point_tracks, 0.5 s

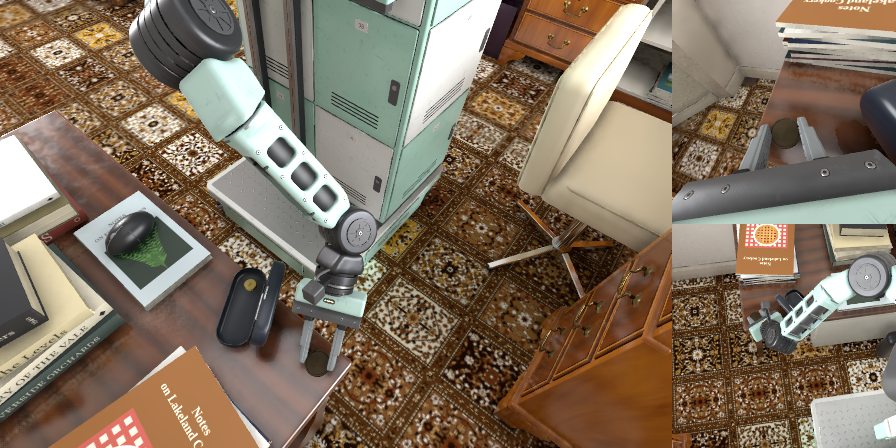R -30 222 644, -22 97 12, -97 -23 12, 37. Camera 674, 3 -58 -81
0: (332.3, 288.0, 0.629)
1: (333.5, 361.3, 0.640)
2: (300.3, 351.8, 0.647)

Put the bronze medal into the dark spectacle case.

0: (332.5, 289.2, 0.630)
1: (338.7, 363.9, 0.640)
2: (295.7, 351.6, 0.649)
